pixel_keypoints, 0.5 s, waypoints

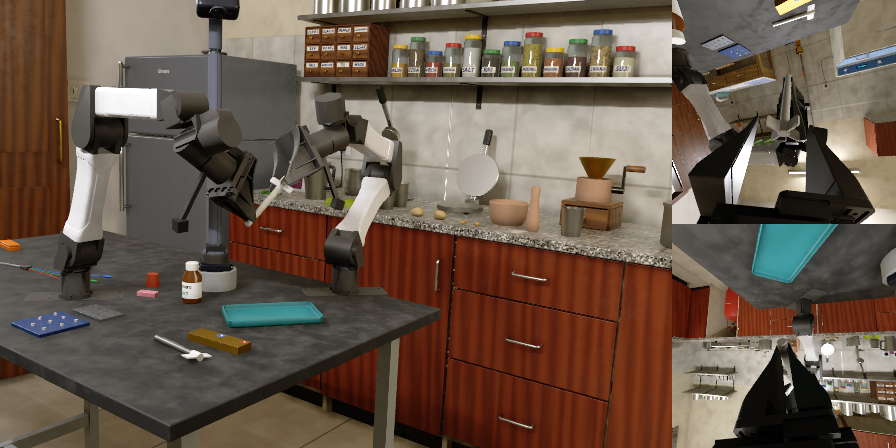R -166 -12 1265, 60 52 61, -72 2 69, 11. L -107 -78 1329, -71 39 -59, 54 -25 -81, 64. Camera 412, 4 -99 -16

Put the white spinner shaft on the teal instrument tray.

R367437498415490498407491495 L486412508452438518442441485
